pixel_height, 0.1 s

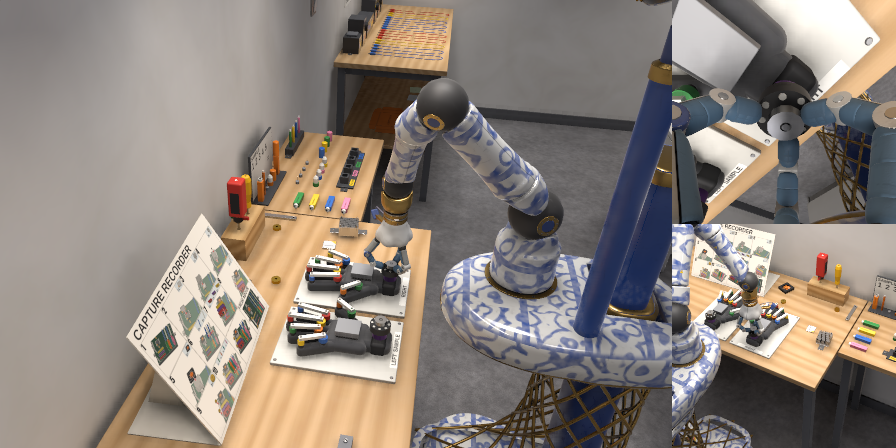R 166 932 1262, 1 100 1, 100 -1 -3, 30, tips 0 -28 132, 20 12 132, -13 12 131. Base. Camera 1013, 1 54 84, 100 -3 0

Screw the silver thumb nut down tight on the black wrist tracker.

R390267082499443500499t500503500i500499499m500500500 B500500500
